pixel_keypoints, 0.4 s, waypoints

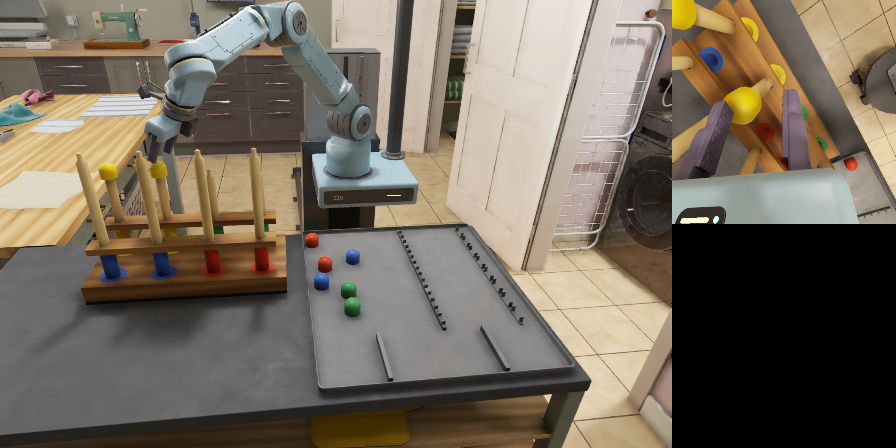R -367 -165 980, -44 72 54, 25 -47 84, 47. Base. Camera 1478, 1 -87 -49

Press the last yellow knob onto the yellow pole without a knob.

R345309499 B500500500
